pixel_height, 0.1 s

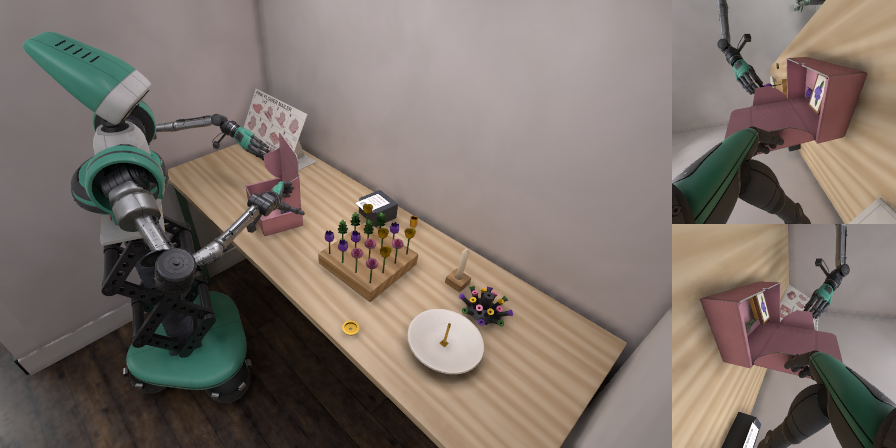R -153 848 1138, 71 58 41, -47 -5 88, 96, tips 15 -12 123, 21 106 124, 4 110 124, -13 107 121, -28 104 102. L -314 848 1508, 78 57 25, -34 4 94, 96, tips 15 12 123, 21 -106 124, 4 -109 124, -13 -107 122, -28 -104 102. Base. Camera 1026, 0 64 77, 100 1 0

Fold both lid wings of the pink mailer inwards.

R291199178500500500500t500501500i500499500m500502499r500500500l500500500 L264153178t500500501i500501501m500498499r500501500l500500500 B500500500
